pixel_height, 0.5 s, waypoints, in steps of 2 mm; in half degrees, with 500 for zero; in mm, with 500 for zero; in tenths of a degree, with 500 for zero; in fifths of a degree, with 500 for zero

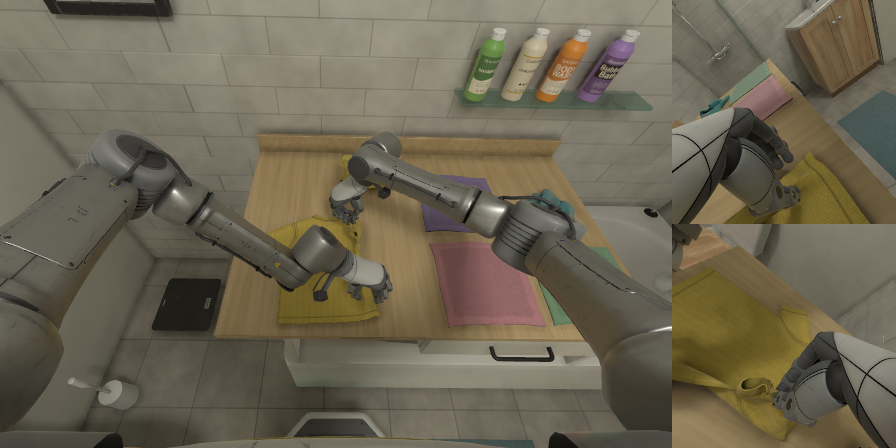R 57 656 523, 25 97 0, -97 25 1, 0, tips 18 48 132, 18 62 136, 6 58 135, -11 54 131. L 94 707 317, 7 100 0, -100 7 0, 29, tips 15 -28 134, 25 -73 136, 6 -74 135, -11 -74 131. Base. Head 0 52. Camera 1610, 2 79 61, 100 -2 0

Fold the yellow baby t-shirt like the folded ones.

R351219477500500501500t503527485i503477490m500492496 L366300438500500506510t499505500i500495500m500495500r500495500 B500500500
